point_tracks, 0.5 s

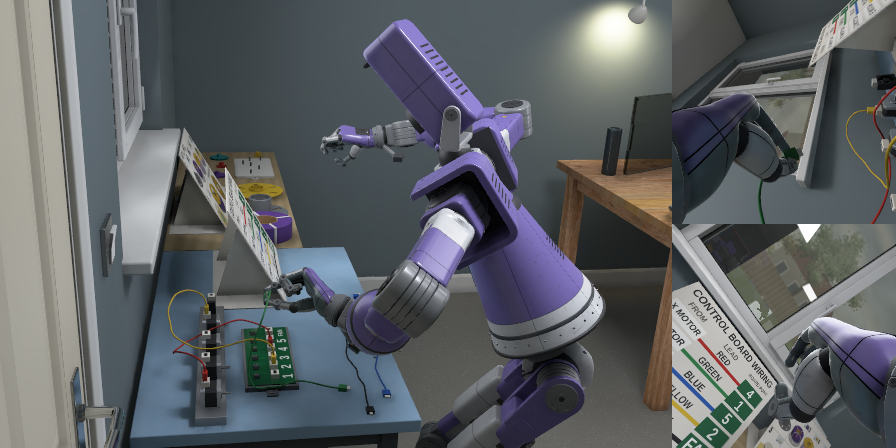R -21 -181 2108, -70 57 44, -71 -51 -48, 14, tips 17 27 106, 17 67 108, 7 43 74, -10 40 66. L -132 144 1540, -99 12 8, 5 80 -60, 4, tips 17 -34 124, 16 -60 125, 7 -45 62, -11 -43 55. Base. Camera 843, 3 -95 -32
0: (358.4, 130.5, 2.055)
1: (331.9, 160.8, 2.116)
2: (323.1, 154.0, 2.100)
3: (0.017, 0.027, 0.106)
4: (0.017, 0.067, 0.108)
5: (0.007, 0.043, 0.074)
6: (-0.010, 0.040, 0.066)
10: (328.3, 287.4, 1.530)
11: (269.6, 299.3, 1.533)
12: (269.6, 289.3, 1.547)
13: (0.017, -0.034, 0.124)
14: (0.016, -0.060, 0.125)
15: (0.007, -0.045, 0.062)
16: (-0.011, -0.043, 0.055)
base: (0.000, 0.000, 0.000)

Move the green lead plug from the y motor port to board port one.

0: (358.4, 130.6, 2.056)
1: (332.0, 160.9, 2.116)
2: (323.1, 154.1, 2.100)
3: (0.017, 0.026, 0.107)
4: (0.017, 0.068, 0.107)
6: (-0.010, 0.041, 0.066)
10: (345.4, 318.6, 1.576)
11: (293.1, 343.5, 1.581)
12: (291.8, 336.3, 1.596)
13: (0.017, -0.046, 0.120)
14: (0.018, -0.047, 0.121)
15: (0.007, -0.045, 0.063)
